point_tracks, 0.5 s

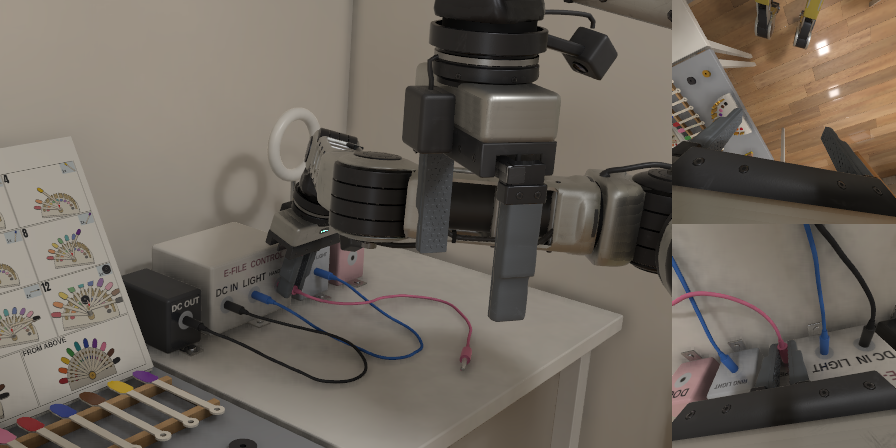R -63 85 1392, -28 83 47, -64 21 -74, 12. L 84 26 641, -5 95 31, 28 31 -91, 110. Base. Camera 555, 5 -95 -31
0: (313.2, 211.9, 1.335)
1: (297.4, 281.6, 1.404)
2: (281.9, 287.4, 1.381)
10: (483.2, 76.7, 0.605)
11: (510.4, 302.1, 0.582)
12: (428.7, 231.5, 0.700)
base: (0.000, 0.000, 0.000)

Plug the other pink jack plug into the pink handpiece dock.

0: (313.8, 209.3, 1.333)
1: (301.9, 278.6, 1.406)
2: (280.0, 286.7, 1.373)
10: (483.9, 76.7, 0.604)
11: (511.0, 302.3, 0.582)
12: (429.1, 231.5, 0.700)
